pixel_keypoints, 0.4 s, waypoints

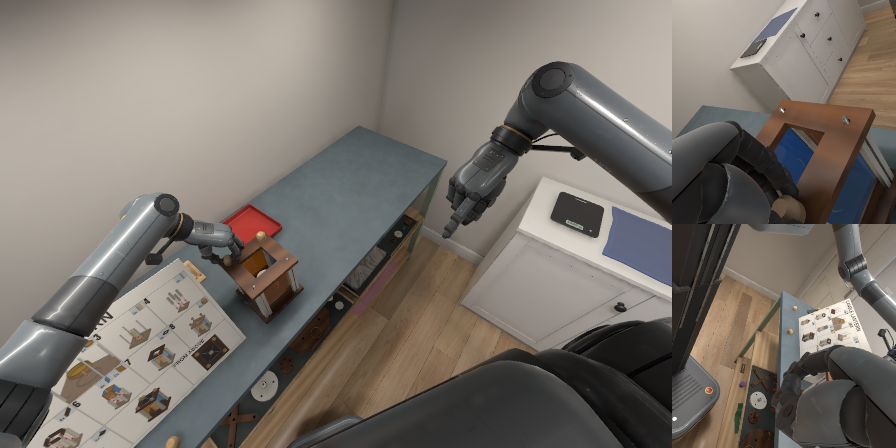R 256 -16 532, 4 66 75, -86 40 -31, 0, tips 35 77 94, 30 110 121, 6 40 65, -13 37 60. L -287 93 713, 0 65 76, -95 24 -20, 17, tips 17 -29 124, 25 -62 125, 6 -63 124, -14 -43 56. Base. Camera 799, 0 -65 -76

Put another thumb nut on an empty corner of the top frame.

R652412501t500500500i500500500m500500500r500500500 L379505507383556493400545508t500503500i500496500m500496500r500500500 B500500500
